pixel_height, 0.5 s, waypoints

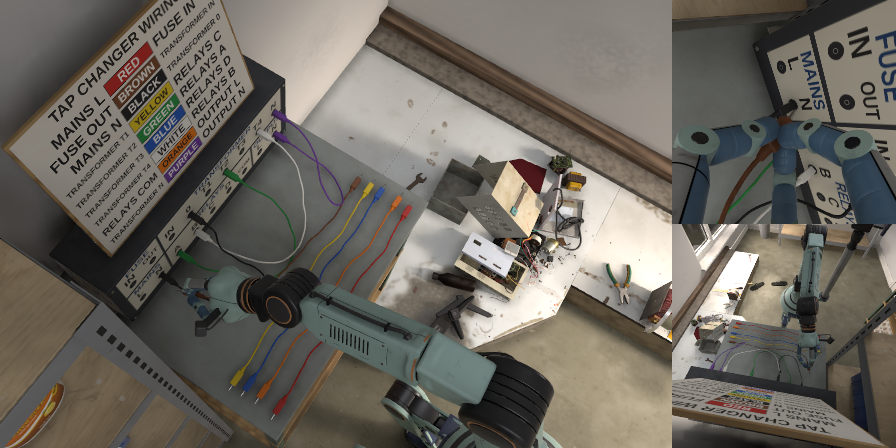R -182 1107 323, -72 66 21, -9 -39 91, 3, tips 0 -12 145, 3 1 142, -11 7 146. Base. Camera 1246, 7 92 39, 100 -7 0

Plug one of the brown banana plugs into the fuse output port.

R174272146499534503497t499513493i499499500m513484489
